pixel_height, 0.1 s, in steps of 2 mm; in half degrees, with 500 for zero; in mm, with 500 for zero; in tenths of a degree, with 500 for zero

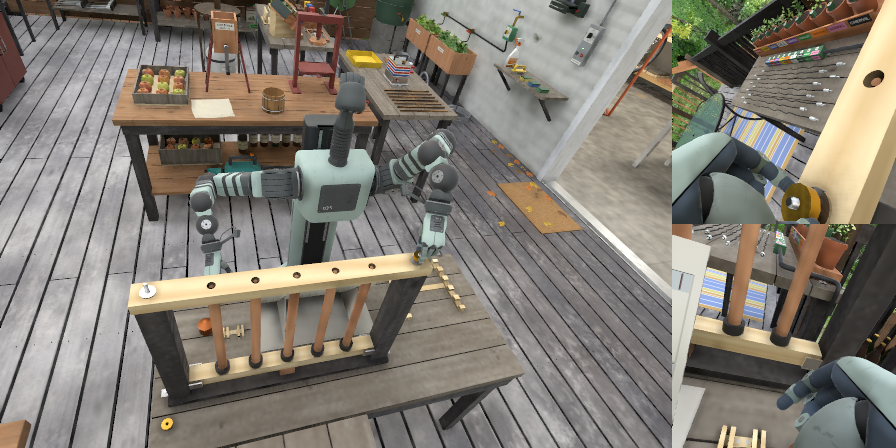R -208 991 723, 49 87 -8, -17 0 -99, 28, tips 13 11 105, 13 67 105, 5 36 62, -8 34 55. L 313 651 613, 0 100 0, 8 0 100, 14, tips 13 -20 104, 13 -57 105, 5 -38 53, -8 -36 47. Base. Camera 1814, 10 68 73, 99 -15 0

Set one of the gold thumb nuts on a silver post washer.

R227282411t500501500i500499500m500500500r500500500 L419254582500500500498m500500501r500500500 B500500500
